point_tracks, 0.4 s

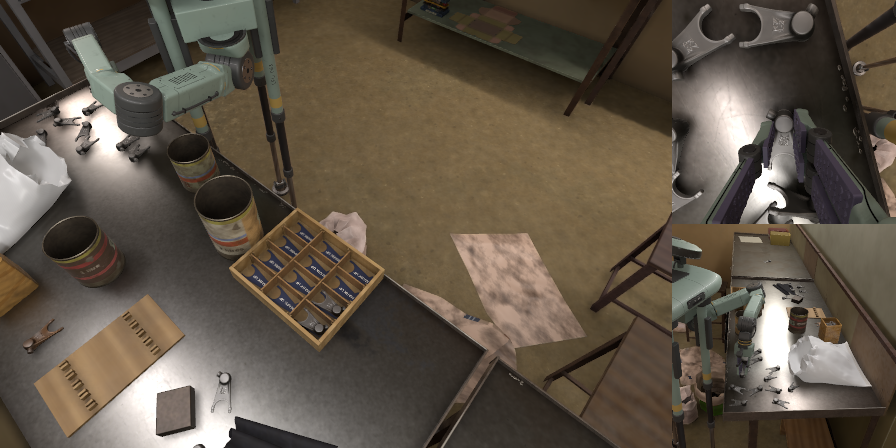R -679 -371 1240, -7 46 89, 87 -40 28, 19. Base. Camera 840, -1 -57 -82
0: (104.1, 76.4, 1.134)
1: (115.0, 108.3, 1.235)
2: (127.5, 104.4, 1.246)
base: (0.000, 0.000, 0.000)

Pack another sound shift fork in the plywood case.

0: (99.5, 68.0, 1.112)
1: (112.6, 100.7, 1.214)
2: (122.0, 97.8, 1.222)
